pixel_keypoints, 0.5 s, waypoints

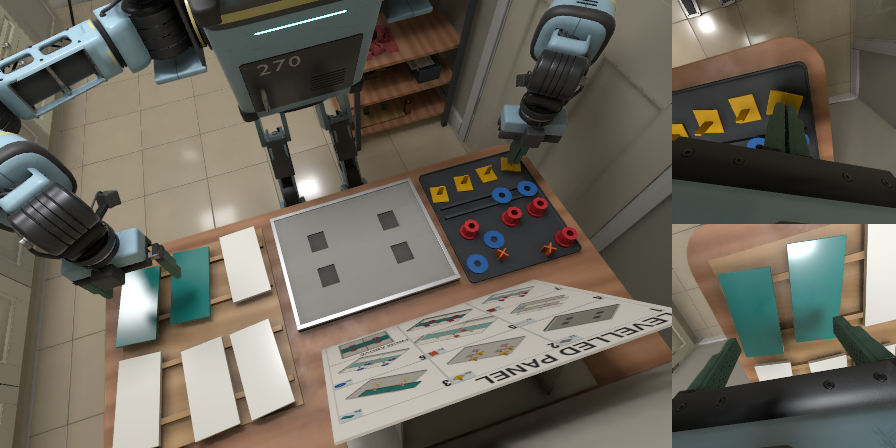R -340 100 658, 8 51 86, 96 -28 8, 110. L 384 -144 811, 7 51 86, 98 12 -15, 1. Base. Camera 701, -7 -50 -86

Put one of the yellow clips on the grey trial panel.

R264537500 L674339434659406442652404443 B500500500
